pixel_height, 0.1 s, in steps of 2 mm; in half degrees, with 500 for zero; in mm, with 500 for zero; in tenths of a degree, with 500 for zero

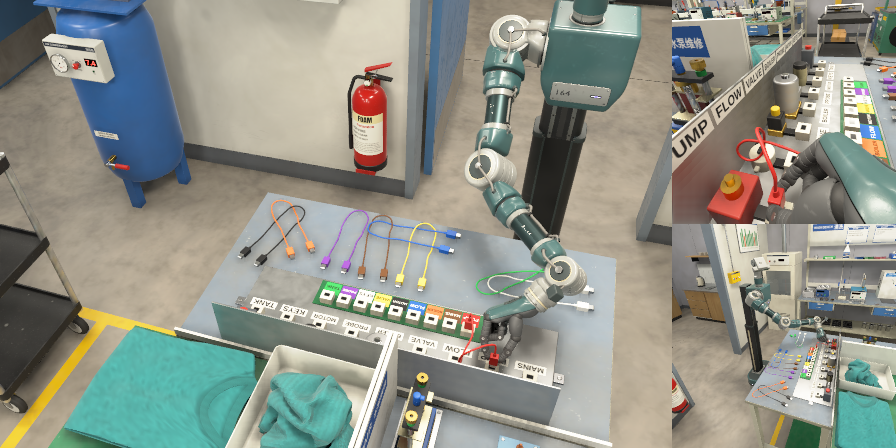R 278 1134 793, -22 77 -59, -94 0 35, 5, tips 16 33 124, 16 61 125, 7 45 62, -10 43 56, -22 42 51. Base. Camera 2003, -4 68 73, 100 5 0

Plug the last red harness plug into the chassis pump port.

R494355432500500500495t502514496i502487496m500500500r500500500l500500500 B500500500
